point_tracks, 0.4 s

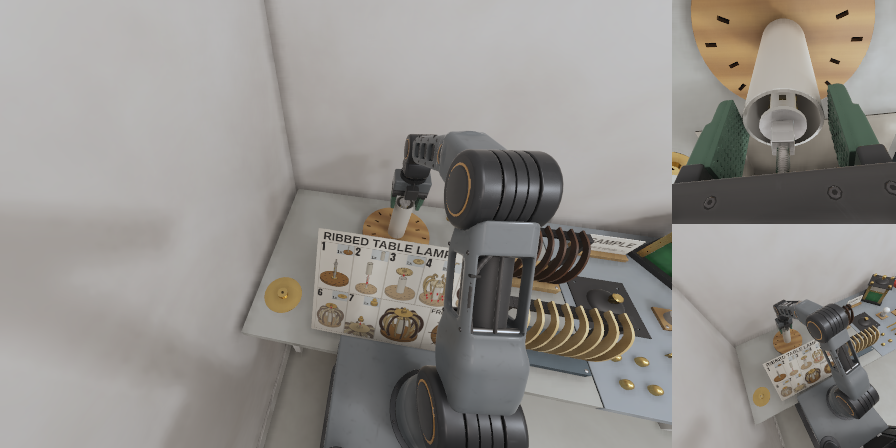R 207 -65 769, 0 62 79, 99 10 -9, 62. Base. Camera 737, 0 -62 -79
0: (413.8, 170.2, 0.674)
1: (390.3, 200.0, 0.772)
2: (418.2, 202.7, 0.765)
base: (0.000, 0.000, 0.000)

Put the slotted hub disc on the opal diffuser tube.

0: (414.2, 168.8, 0.670)
1: (389.6, 198.9, 0.769)
2: (419.6, 201.8, 0.761)
